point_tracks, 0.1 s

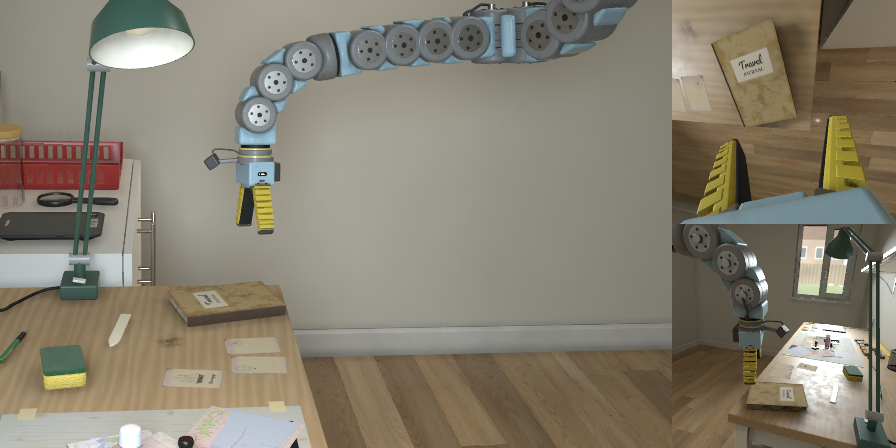R -158 11 1999, -2 99 13, -41 -13 90, 92. Base. Camera 741, 5 -95 -30
0: (254.1, 166.7, 1.983)
1: (263.7, 232.4, 1.948)
2: (243.9, 224.9, 2.049)
base: (0.000, 0.000, 0.000)

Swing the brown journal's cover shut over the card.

done
